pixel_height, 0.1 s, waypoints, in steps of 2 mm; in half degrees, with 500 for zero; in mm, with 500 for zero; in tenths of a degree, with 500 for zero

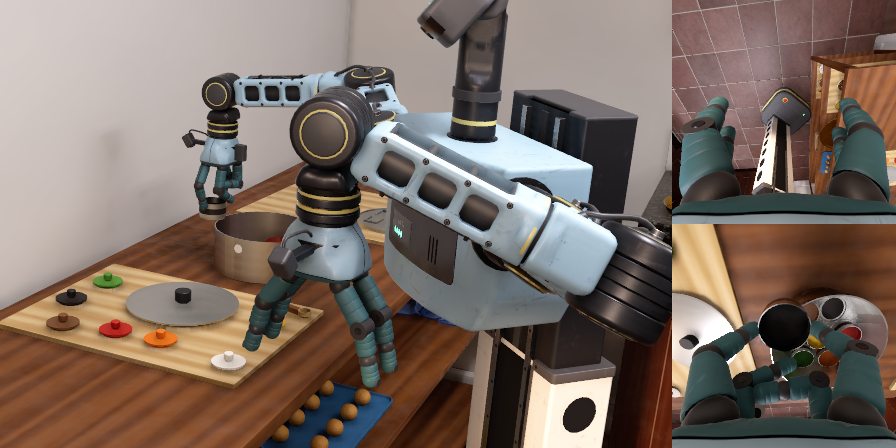R -190 609 2001, 0 100 0, 47 0 89, 48, tips 19 -31 131, 19 33 132, -19 -19 83, -19 6 118. L 12 428 937, 1 100 0, -87 0 49, 112, tips 19 66 131, 19 -66 131, -19 -66 131, -19 66 131. Base. Camera 1536, 2 30 95, 100 -6 0

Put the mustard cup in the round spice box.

R247197460500546500485t500507499i500488498m500498502r500504497 L318349554500501500500 B500501500
